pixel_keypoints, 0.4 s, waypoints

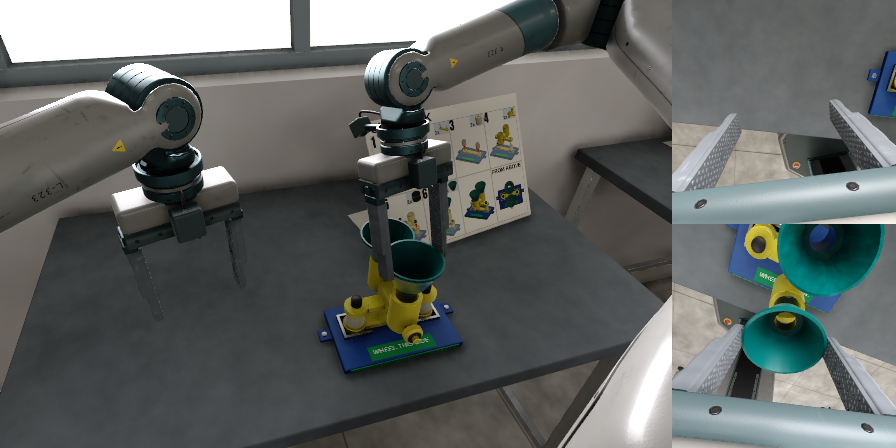R 116 52 649, 14 92 37, 85 -30 43, 92. L -182 91 582, -2 79 61, 85 -31 43, 102. Camera 638, 3 -79 -61

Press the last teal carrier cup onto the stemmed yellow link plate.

R570440503548570507601535500 L347494498407576500317626499
